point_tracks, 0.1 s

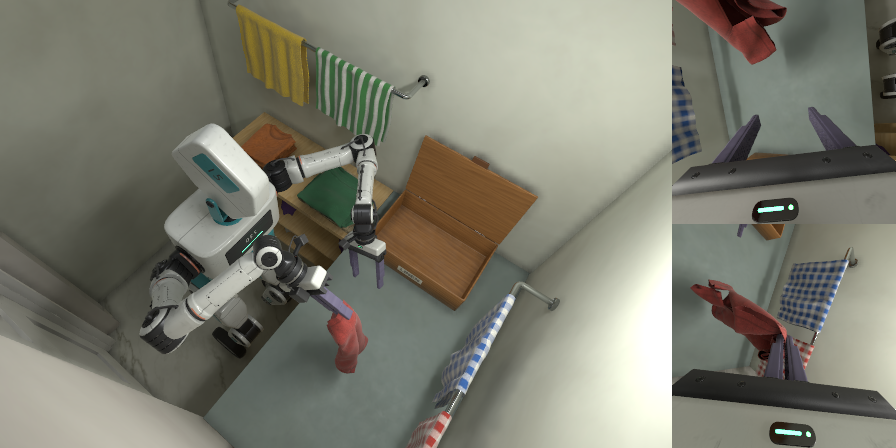R 22 219 983, 66 61 44, 66 -18 -73, 4. L 107 182 1345, 10 82 57, -76 -31 58, 90. Base. Camera 2303, 5 -51 -86
0: (310.6, 285.8, 0.930)
1: (340.7, 312.3, 0.992)
2: (347.3, 312.2, 0.974)
10: (364.7, 249.4, 1.277)
11: (354.0, 271.1, 1.377)
12: (380.3, 283.6, 1.314)
base: (0.000, 0.000, 0.000)

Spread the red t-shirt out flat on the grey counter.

0: (310.0, 288.1, 0.945)
1: (340.1, 310.5, 1.013)
2: (345.9, 309.9, 1.000)
10: (364.6, 249.4, 1.277)
11: (354.0, 271.0, 1.377)
12: (380.3, 283.6, 1.313)
